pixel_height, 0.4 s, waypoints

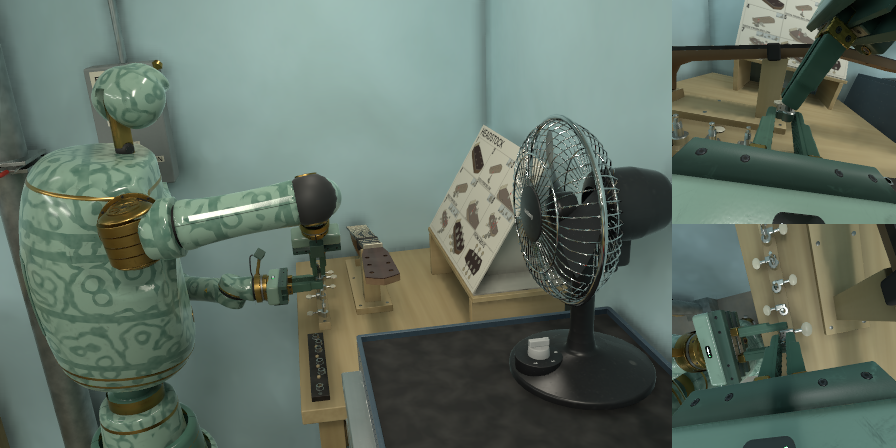R -96 612 1412, -3 94 33, 100 0 8, 8. L -101 645 1416, 100 -1 4, 4 0 -100, 23. Base. Camera 735, -3 33 94, 100 9 0

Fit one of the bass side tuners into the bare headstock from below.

R318269123500500500514 L317281089500500500477 B500500500
